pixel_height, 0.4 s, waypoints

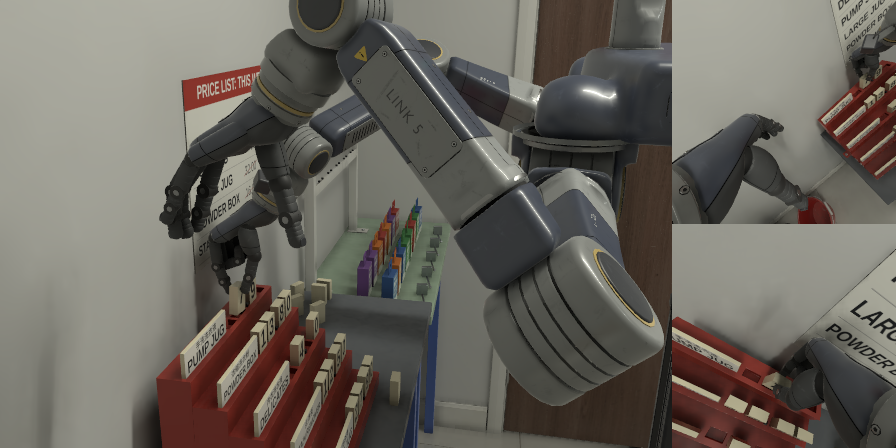R -155 396 959, 4 99 -14, -97 7 24, 2, tips 15 34 124, 16 59 126, 6 44 64, -10 42 58, -22 41 52. L -93 199 627, 0 100 0, 92 0 -39, 96, tips 15 12 123, 21 -106 124, 4 -106 125, -13 -107 122, -28 -104 102. Base. Camera 610, 0 30 96, 100 0 0

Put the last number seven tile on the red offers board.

R236287209505500499498t500507498i501492498m500500500r500499501l501500500 L242228411500500500500 B500500500
